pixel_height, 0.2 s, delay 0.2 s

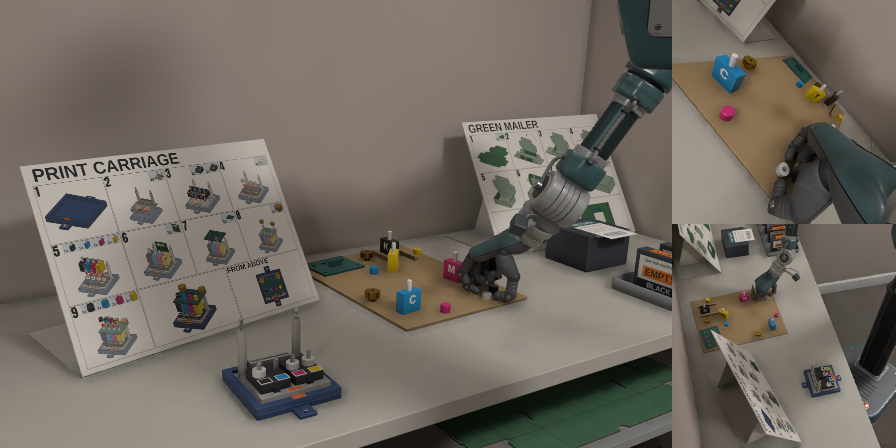R 269 443 1143, 0 100 1, -77 -1 64, 15, tips 17 25 107, 17 68 108, 6 44 74, -10 40 66, -22 39 60. Base. Camera 445, 0 26 97, 100 -1 0

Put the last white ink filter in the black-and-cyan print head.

R486299000501501500493t500505500i500495500m500500500r500500500l500500500 B500500500
